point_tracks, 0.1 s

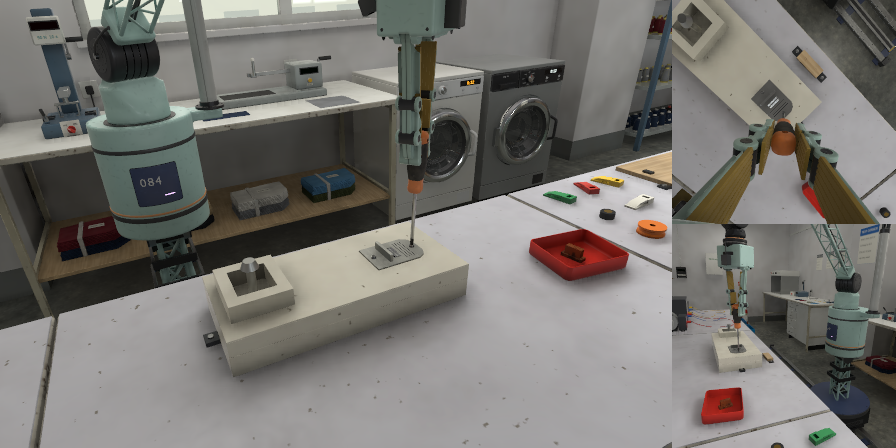R 124 -124 707, 5 89 45, 47 -42 78, 31. Camera 461, -5 -89 -45
0: (416.6, 64.0, 0.653)
1: (408.5, 149.0, 0.688)
2: (419.4, 139.8, 0.727)

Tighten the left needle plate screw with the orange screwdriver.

0: (416.7, 62.9, 0.652)
1: (412.6, 145.2, 0.699)
2: (415.6, 141.5, 0.715)
